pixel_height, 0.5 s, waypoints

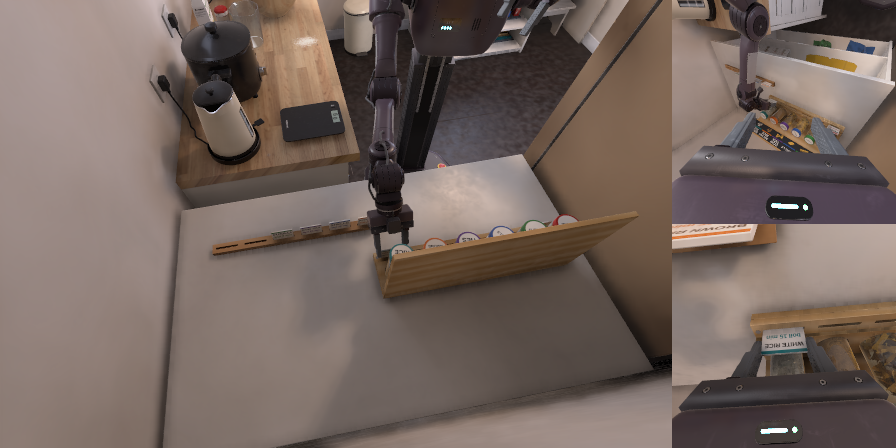R 118 804 374, 10 85 -53, 98 0 17, 61. L 412 450 807, -47 76 -45, 84 54 5, 80. Base. Camera 862, -4 87 50, 100 4 0

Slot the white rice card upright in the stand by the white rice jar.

R391250054500500500514 L514020413 B500500500
